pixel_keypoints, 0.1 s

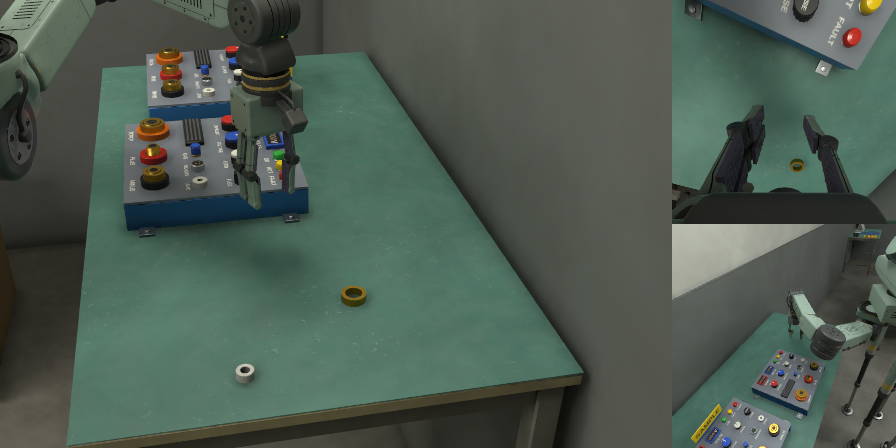R -93 -54 1149, -1 85 52, 83 -28 48, 48. Base. Camera 664, 1 -85 -52

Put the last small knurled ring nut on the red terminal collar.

R458352477439483477480460480 B500500500
